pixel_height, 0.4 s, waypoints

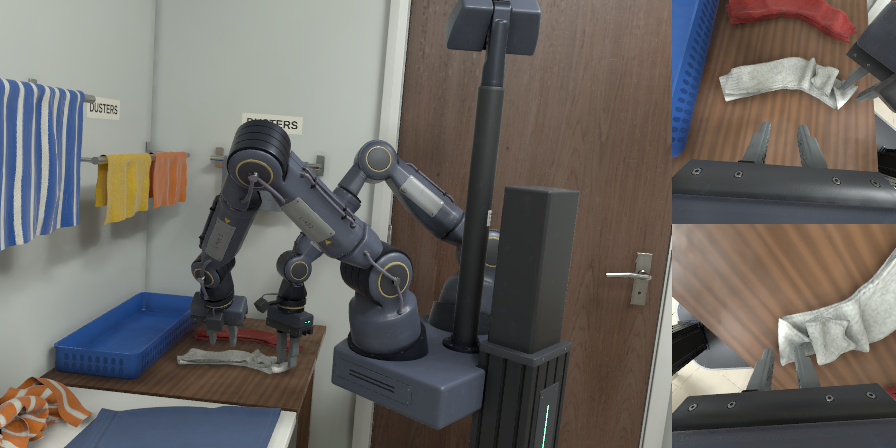R -75 523 1419, -1 100 0, -75 -1 66, 26. L -213 454 1334, 4 85 53, 100 1 -8, 34. Base. Camera 552, 1 13 99, 100 -8 0

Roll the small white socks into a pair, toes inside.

R286360025500500500500 L222338097500500500500 B500500500
